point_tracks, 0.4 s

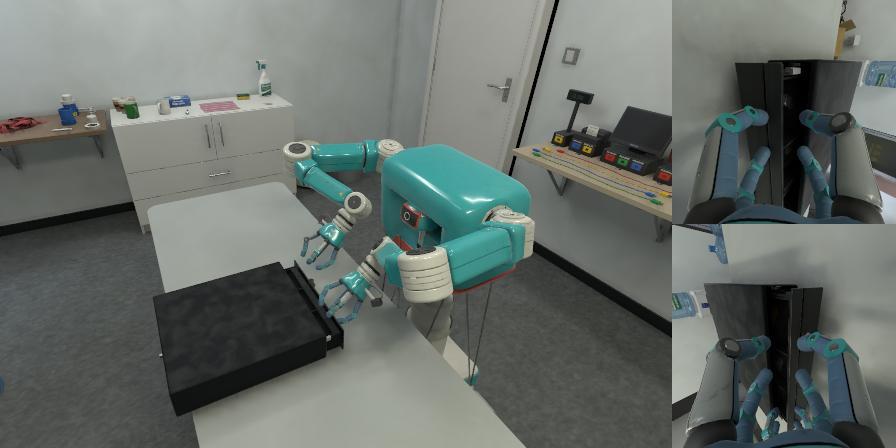R -73 107 1175, -65 76 6, 75 65 -7, 44, tips 0 -29 123, 28 0 123, 0 29 123, -28 0 123. L -13 231 1043, -70 72 1, -5 -4 -100, 50, tips 0 31 123, 32 0 123, 0 -32 123, -31 0 123. Base. Camera 824, 2 -85 -52
0: (336.7, 228.5, 1.168)
1: (302.6, 251.7, 1.177)
2: (318.6, 265.8, 1.173)
3: (0.000, -0.029, 0.123)
4: (0.028, 0.000, 0.123)
5: (0.000, 0.029, 0.123)
6: (-0.028, 0.000, 0.123)
10: (361.7, 277.7, 1.041)
11: (329.3, 312.5, 1.007)
12: (331.1, 307.7, 1.078)
13: (0.000, 0.031, 0.123)
14: (0.032, 0.000, 0.123)
15: (0.000, -0.032, 0.123)
16: (-0.031, 0.000, 0.123)
base: (0.000, 0.000, 0.000)

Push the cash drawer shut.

0: (338.4, 232.1, 1.168)
1: (303.4, 254.3, 1.175)
2: (319.0, 268.9, 1.170)
4: (0.029, 0.000, 0.123)
10: (353.2, 282.6, 1.035)
11: (318.9, 315.9, 0.995)
12: (320.4, 311.8, 1.065)
13: (0.000, 0.032, 0.123)
16: (-0.031, 0.000, 0.124)
